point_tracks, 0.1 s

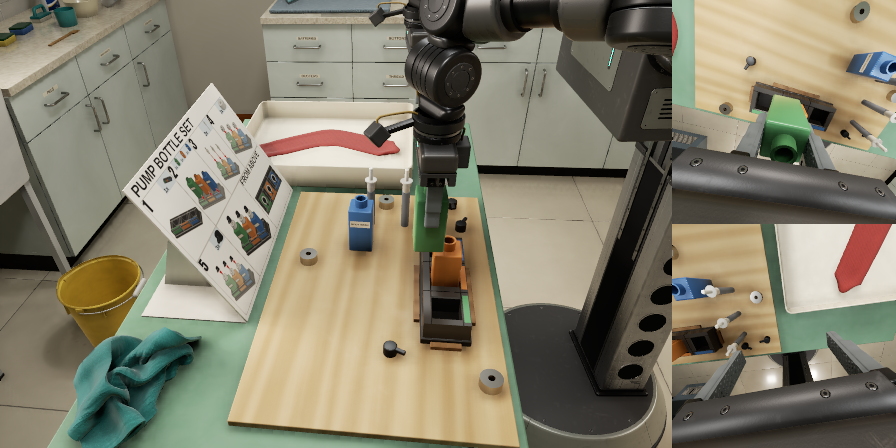R 165 -280 1072, 4 81 59, 3 -59 81, 110. L 140 -23 784, 3 80 59, 6 -59 80, 45. Camera 668, -4 -81 -59
0: (419.8, 23.7, 1.001)
1: (419.7, 97.4, 1.019)
2: (413.5, 73.1, 1.124)
10: (435.7, 134.5, 0.713)
11: (427.8, 195.6, 0.810)
12: (431.2, 220.5, 0.758)

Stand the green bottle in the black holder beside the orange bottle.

0: (419.6, 23.8, 1.001)
1: (419.6, 97.5, 1.019)
2: (413.3, 73.2, 1.124)
10: (455.8, 172.8, 0.710)
11: (446.5, 230.7, 0.805)
12: (449.2, 256.5, 0.755)
